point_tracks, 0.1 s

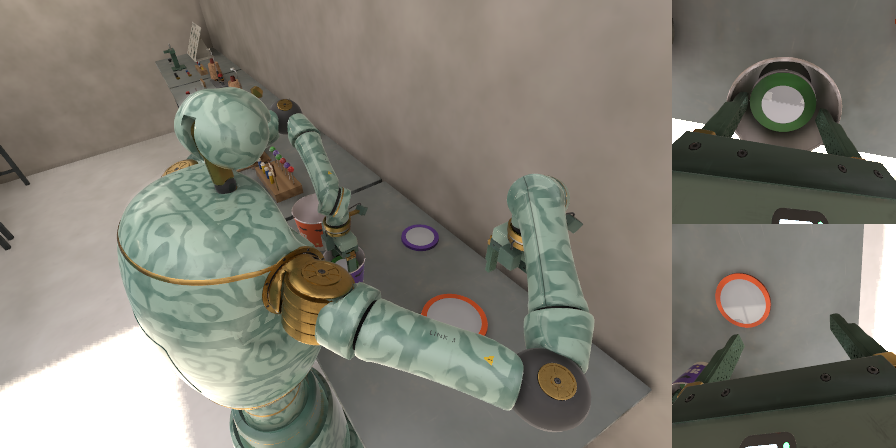R 351 119 719, 12 77 63, 44 53 -73, 110. L 21 104 1002, 12 76 64, 47 52 -71, 87. Base. Camera 1621, -12 -76 -63
0: (525.6, 238.4, 0.644)
1: (488.4, 263.5, 0.766)
2: (541.1, 306.4, 0.672)
10: (337.3, 228.1, 0.925)
11: (352.3, 273.0, 0.964)
12: (333.4, 249.7, 1.040)
base: (0.000, 0.000, 0.000)

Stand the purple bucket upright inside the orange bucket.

0: (525.4, 238.3, 0.644)
1: (488.3, 263.4, 0.767)
2: (540.9, 306.3, 0.672)
10: (333.3, 212.4, 0.911)
11: (349.0, 259.1, 0.948)
12: (329.3, 235.7, 1.027)
